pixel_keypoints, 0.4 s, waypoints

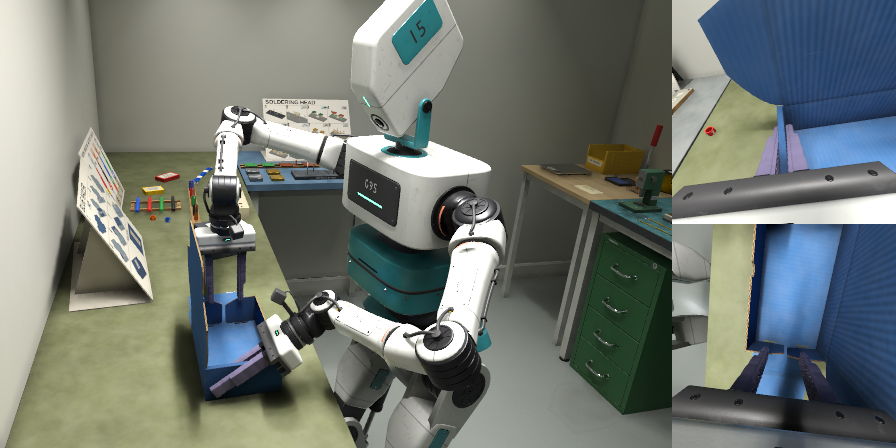R -256 165 1358, -6 92 38, -95 6 -32, 56. L -227 312 1127, -83 56 -7, -31 -36 88, 9. Base. Camera 1564, 6 -93 -36

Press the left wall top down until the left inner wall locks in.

R388539502404606501374610503 L433692503380735503382753498 B500500500
